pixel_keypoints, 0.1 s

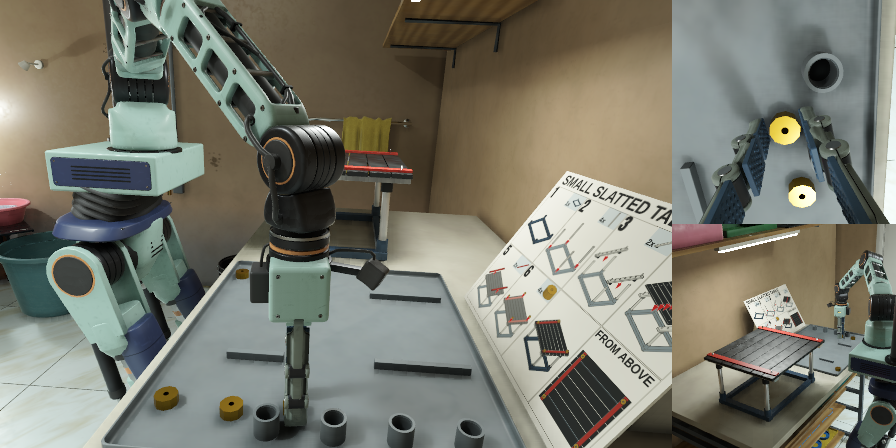R -48 203 490, -5 96 28, 11 29 -95, 32. Base. Camera 362, 5 -96 -28

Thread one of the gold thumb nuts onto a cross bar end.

R461616500459737487459769514 B500500500
